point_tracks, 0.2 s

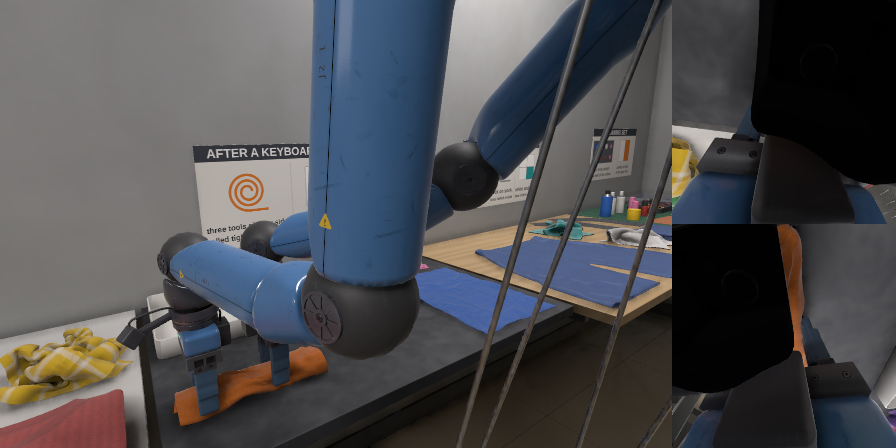R -107 251 619, 4 98 20, -51 -15 85, 48. L -206 267 560, 4 98 20, 51 15 -85, 50. Base. Camera 388, -4 -98 -20
0: (268.2, 302.5, 0.595)
1: (280.8, 377.0, 0.590)
2: (266.6, 357.6, 0.648)
10: (195.2, 322.2, 0.536)
11: (208.7, 405.6, 0.530)
12: (199.9, 380.6, 0.590)
base: (0.000, 0.000, 0.000)

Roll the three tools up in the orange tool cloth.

0: (268.1, 303.2, 0.595)
1: (283.5, 381.9, 0.579)
2: (264.3, 354.8, 0.659)
10: (195.1, 322.4, 0.536)
11: (210.2, 410.6, 0.520)
12: (198.6, 377.1, 0.600)
